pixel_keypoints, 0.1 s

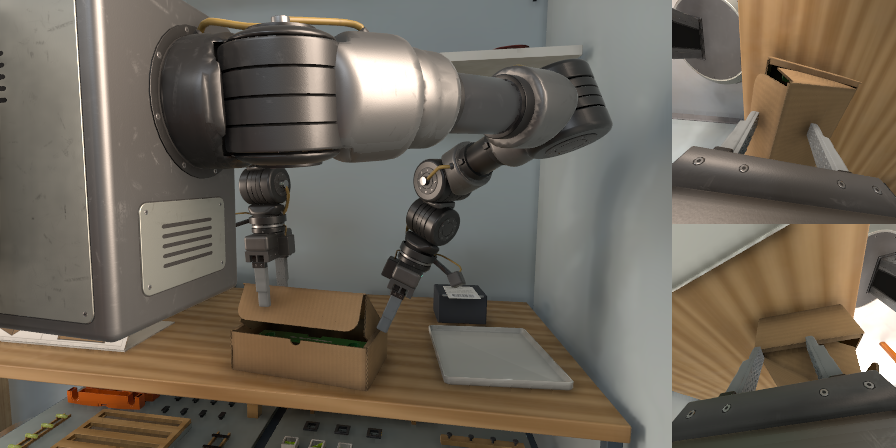R 99 182 835, -37 90 23, -29 13 -95, 60. L -119 134 832, 6 99 11, 31 -13 94, 68. Base. Camera 365, 0 -99 -10

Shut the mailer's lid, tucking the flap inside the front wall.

R575570506552642504544662504 L429519484446595498429622512 B500500500
